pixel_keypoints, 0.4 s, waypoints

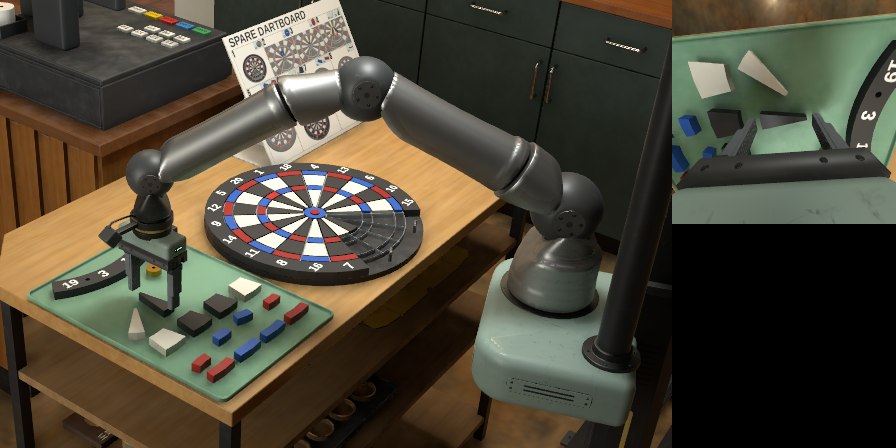R -306 114 1740, -7 86 50, -82 -33 46, 78. Base. Camera 1029, 7 -86 -50

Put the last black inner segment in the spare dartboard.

R318515502340621503297590502 B500500500
